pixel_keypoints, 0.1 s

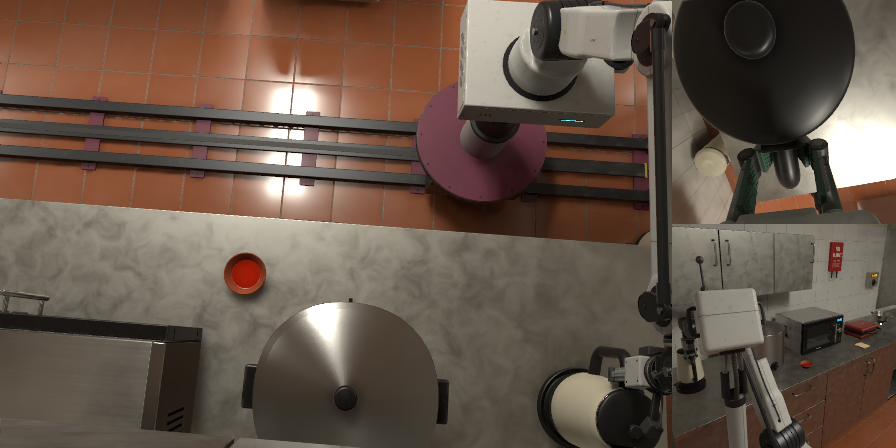R 550 300 1129, -1 30 95, -99 -14 3, 4. Base. Camera 1378, -1 -20 -98

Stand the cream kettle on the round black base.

R814722499787732498778729498 B500500500
